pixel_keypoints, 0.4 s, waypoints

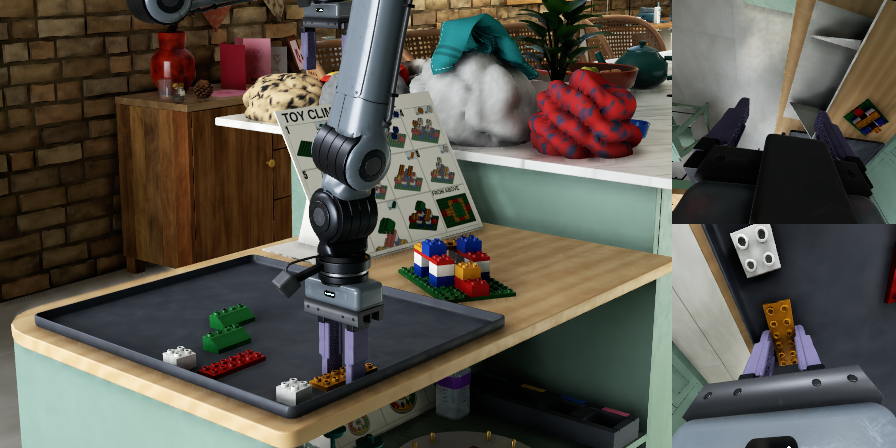R 10 188 1448, 1 97 24, -72 -16 67, 31. L -14 -312 2202, 0 97 24, 74 16 -66, 94. Base. Camera 540, 0 -97 -24

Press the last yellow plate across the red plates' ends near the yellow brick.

R506563498518702501496691496 B500500500
